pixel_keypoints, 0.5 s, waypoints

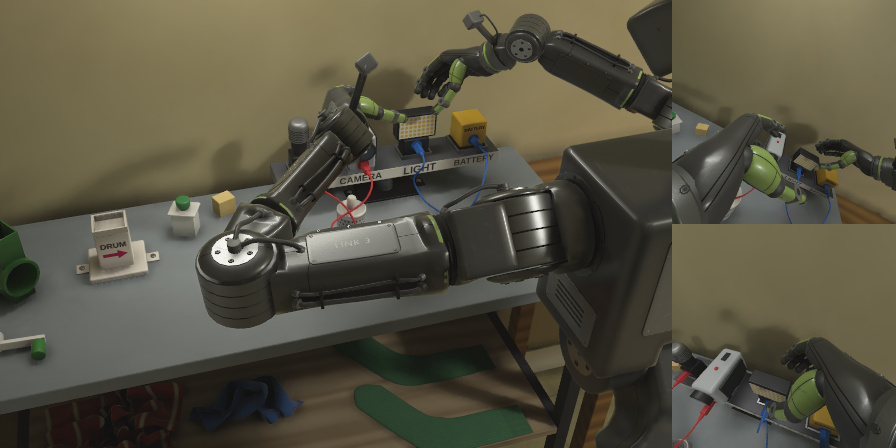R 176 -237 1504, -56 75 36, -29 -58 76, 60, tips 15 9 124, 21 84 125, 4 84 126, -12 85 122, -28 87 109. L 64 -191 1302, 64 -7 77, 72 42 -55, 92, tips 15 7 124, 24 -101 126, 6 -100 125, -10 -40 66, -21 -39 60. Base. Camera 926, 0 -79 -61

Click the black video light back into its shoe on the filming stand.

R674206469642302469624274471t501500500i500500500m499500500r500500500l500500500 L491319500565343499512306501t500501500r500500500l500500500 B500500500
